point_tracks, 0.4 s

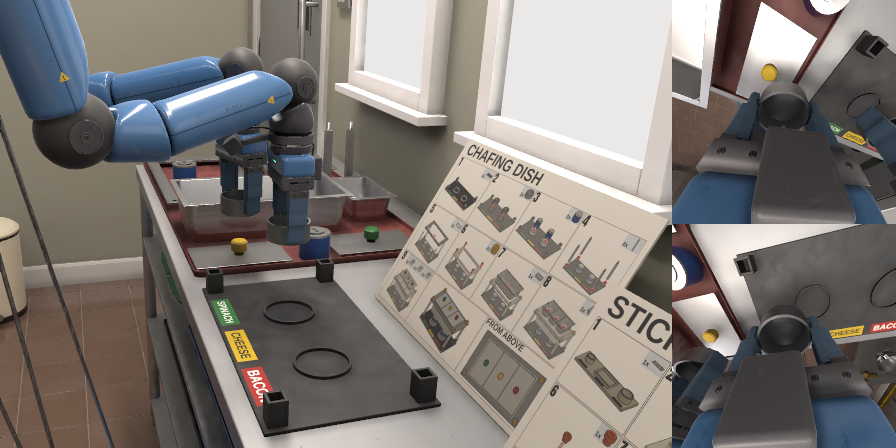R -74 4 1110, -5 94 32, 34 32 -89, 68. L -166 -41 1229, -5 95 32, 60 28 -75, 67. Base. Camera 490, 4 -95 -32
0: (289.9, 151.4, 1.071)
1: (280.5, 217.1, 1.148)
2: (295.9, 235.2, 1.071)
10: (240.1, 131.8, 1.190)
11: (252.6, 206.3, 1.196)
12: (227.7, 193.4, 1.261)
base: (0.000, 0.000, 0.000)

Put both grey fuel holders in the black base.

0: (289.4, 150.8, 1.072)
1: (280.9, 217.5, 1.145)
2: (294.6, 233.5, 1.076)
10: (239.7, 131.5, 1.191)
11: (250.9, 205.2, 1.201)
12: (228.6, 193.7, 1.259)
base: (-0.001, -0.038, -0.001)
